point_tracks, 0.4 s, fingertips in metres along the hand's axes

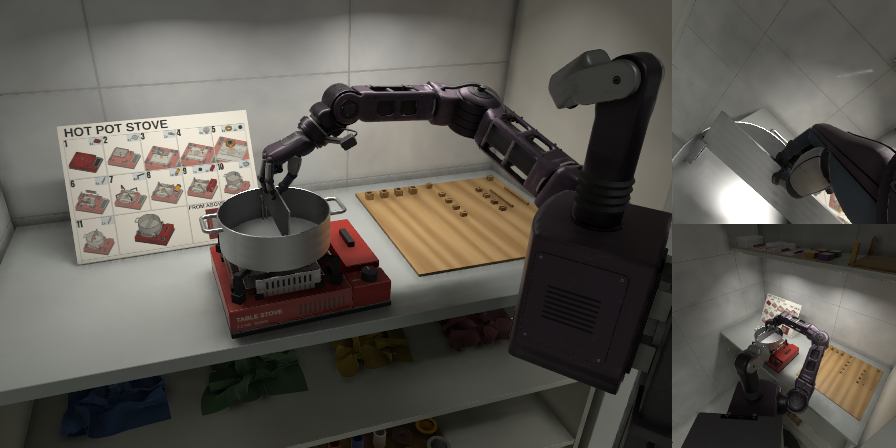R -111 -57 1014, -22 89 39, -91 -4 -41, 0, tips 12 35 103, 20 44 105, 5 43 105, -8 36 47, -18 35 42. Base. Camera 643, 1 -88 -47
0: (286.9, 129.0, 0.966)
1: (279.8, 192.0, 1.018)
2: (269.4, 191.3, 1.010)
3 thumb: (0.012, 0.035, 0.103)
4 index: (0.020, 0.044, 0.105)
5 middle: (0.005, 0.043, 0.105)
6 ring: (-0.008, 0.036, 0.047)
7 little: (-0.018, 0.035, 0.042)
base: (0.000, 0.000, 0.000)

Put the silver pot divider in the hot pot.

0: (281.2, 130.2, 0.964)
1: (278.0, 193.2, 1.018)
2: (267.5, 193.1, 1.010)
3 thumb: (0.016, 0.070, 0.080)
4 index: (0.015, 0.026, 0.095)
5 middle: (0.003, 0.022, 0.090)
